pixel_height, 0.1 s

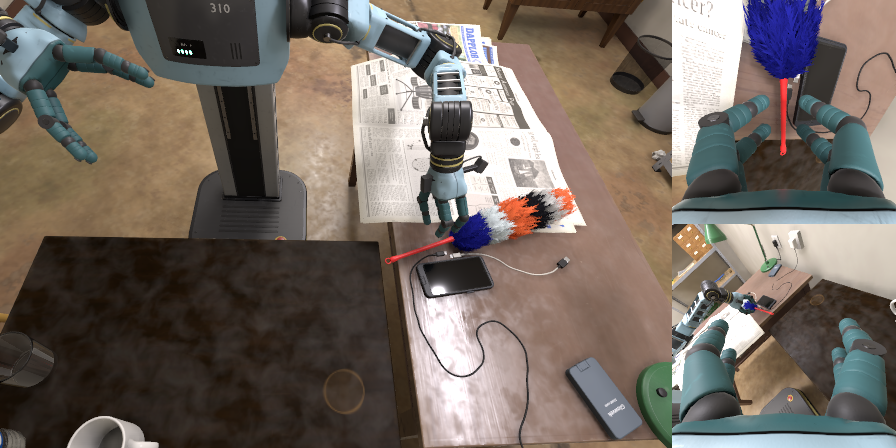R -269 365 394, 84 44 -33, -52 42 -75, 112, tips 19 -66 131, 19 66 131, -19 66 131, -19 -66 131. L 279 621 418, 19 92 -34, 30 -39 -87, 30, tips 19 23 131, 19 -23 131, -19 -23 131, -19 23 131. Camera 755, 8 84 54, 100 -9 0

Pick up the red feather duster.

R111113390500500500500 L439235100500500500499t500500500i500500501m500500501r500500501
